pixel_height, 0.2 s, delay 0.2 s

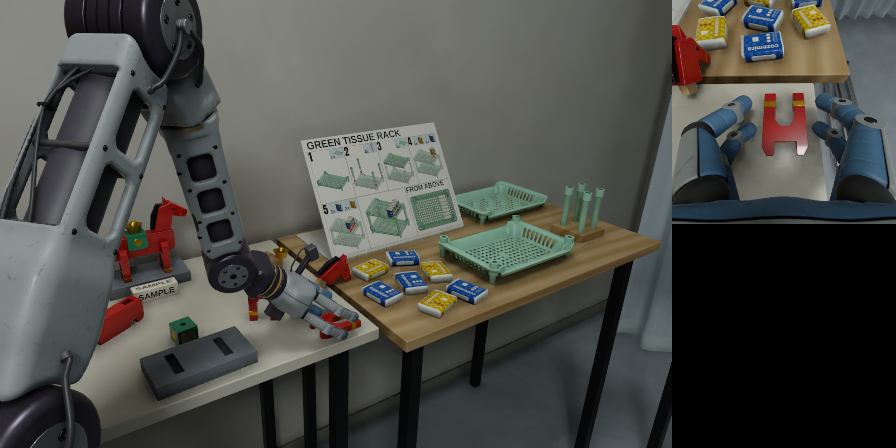R -6 523 836, 65 64 41, 54 0 -84, 70, tips 18 -43 147, 18 43 147, -18 43 147, -18 -43 147. Camera 554, 0 38 93, 100 0 0

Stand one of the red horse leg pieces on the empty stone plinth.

R332314026500500500499t500502500i500498500m500499500r500502500
